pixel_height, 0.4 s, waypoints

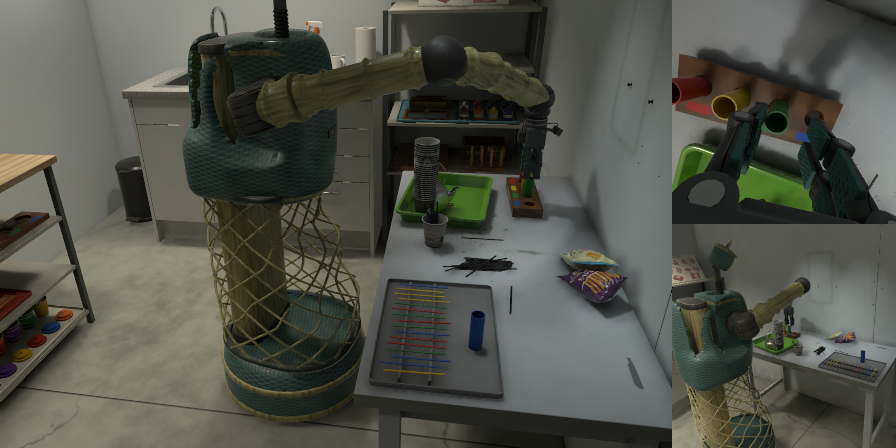R 594 651 1637, 1 100 0, -18 0 -98, 46. Base. Camera 778, -2 45 89, 100 4 0

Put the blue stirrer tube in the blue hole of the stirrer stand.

R527174138500500500500 B500500500
